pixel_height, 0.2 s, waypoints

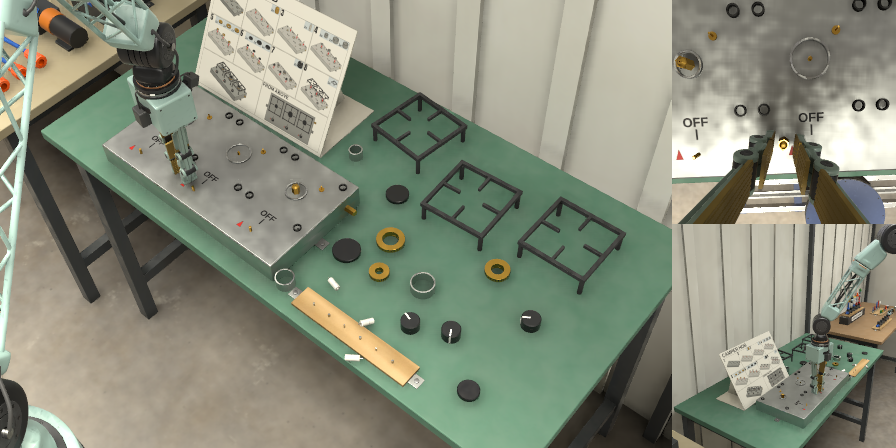R -415 1351 1269, 0 100 0, 61 0 -79, 29. Camera 1435, -5 78 63, 100 6 0

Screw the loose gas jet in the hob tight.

R182167085500500500471
